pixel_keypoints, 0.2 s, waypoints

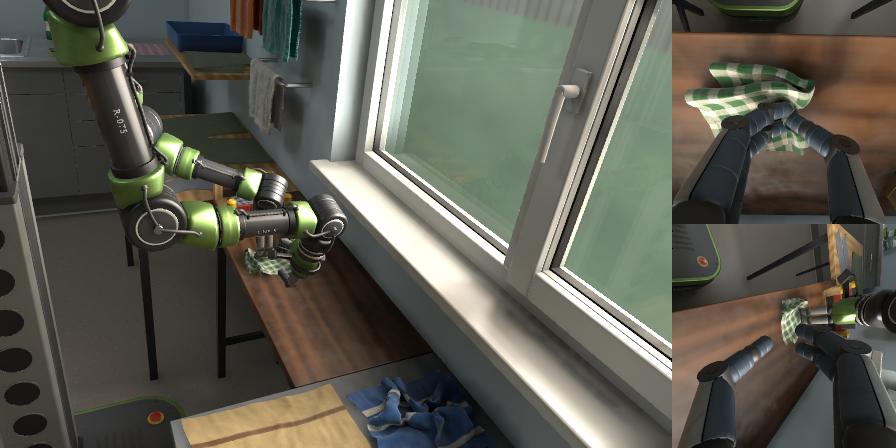R -129 96 1262, -49 18 85, -6 -98 17, 24, tips 0 -21 145, 12 20 146, -12 20 146. L -209 81 1482, -10 87 48, -34 -48 81, 0, tips 0 10 144, 12 0 145, -12 -1 145. Base. Camera 822, 10 -87 -48

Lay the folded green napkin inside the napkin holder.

R468548501446574500445542501t500500500i500500500m500501500 L427472496424528492426532492t500472483i500521487m500522487 B500500500
